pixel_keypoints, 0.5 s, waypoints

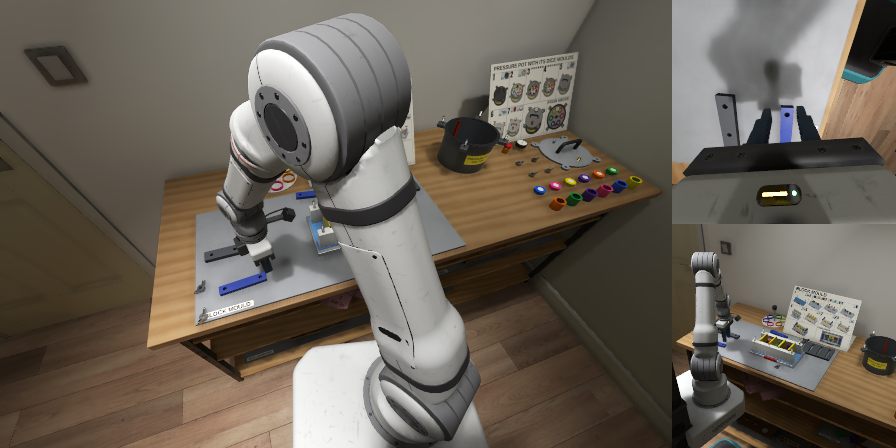R -184 97 701, 1 64 77, 48 67 -56, 36. Base. Camera 678, 0 -63 -77

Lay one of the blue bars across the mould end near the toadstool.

R414528519423556518427581516 B500500500
